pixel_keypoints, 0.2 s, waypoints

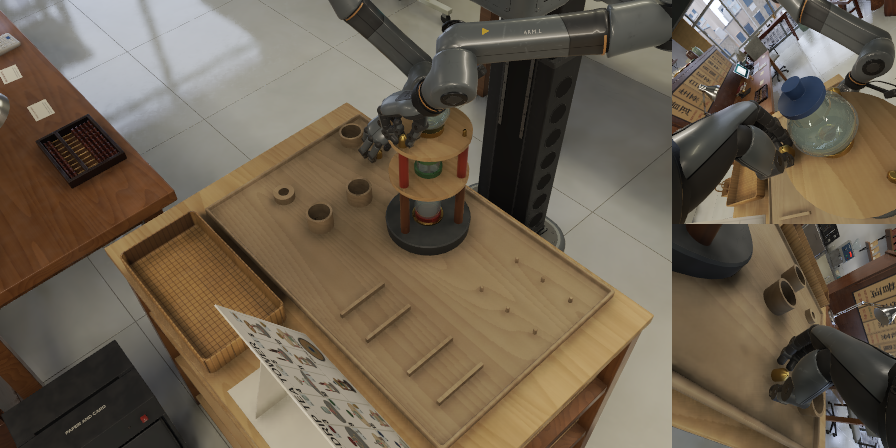R 109 -183 1664, -12 41 90, -80 50 -33, 33, tips 17 22 124, 26 71 125, 6 72 124, -13 41 67. L 131 -166 1264, 5 64 77, 77 46 -44, 9, tips 15 -34 123, 25 -59 125, 6 -59 124, -14 -43 56. Base. Camera 1173, -9 -65 -75

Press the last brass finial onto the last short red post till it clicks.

R551352500548384499536396501t500506500i500496500m500496500r500499499 L568294499572373500562365498t501501500r500500500 B500500500
